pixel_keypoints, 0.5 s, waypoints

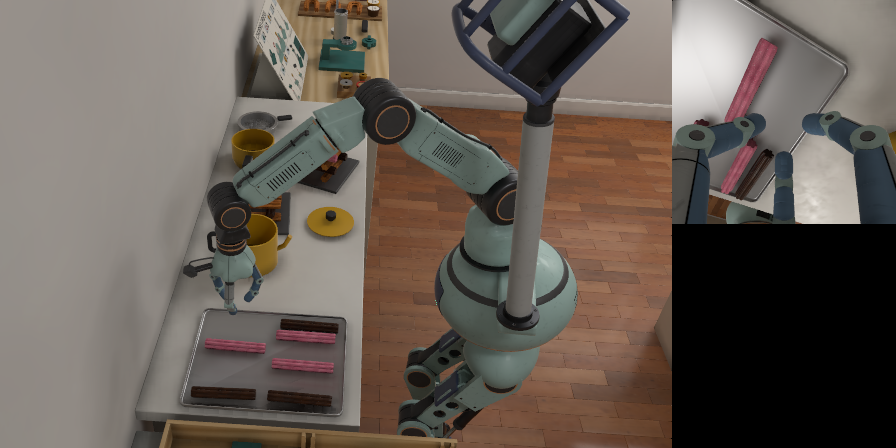R -216 162 1512, -4 78 62, 8 -62 78, 38, tips 0 -27 147, 24 14 146, -23 13 147. Base. Camera 2036, 5 -78 -63

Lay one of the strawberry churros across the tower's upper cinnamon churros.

R395593494396671491400637495t500500500i501500500m500500500 B500500500
